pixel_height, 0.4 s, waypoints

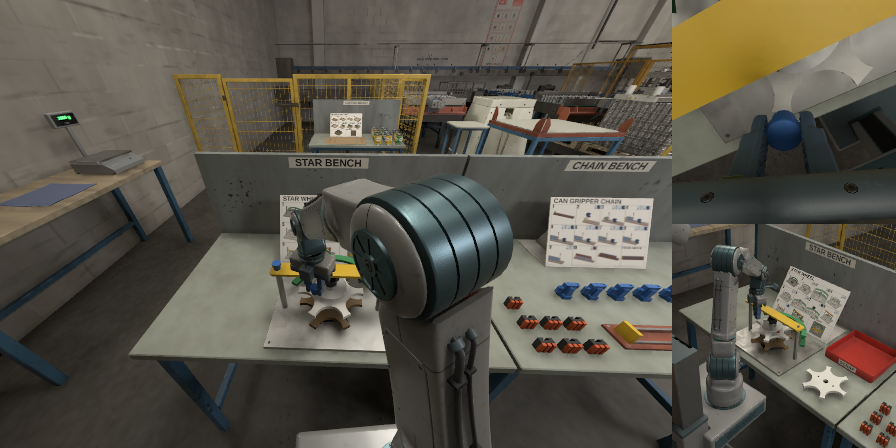R -60 506 426, 0 100 0, 93 0 -38, 25. Base. Camera 689, 0 56 83, 100 0 0

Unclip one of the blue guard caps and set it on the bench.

R267302128500500500488 B500500500
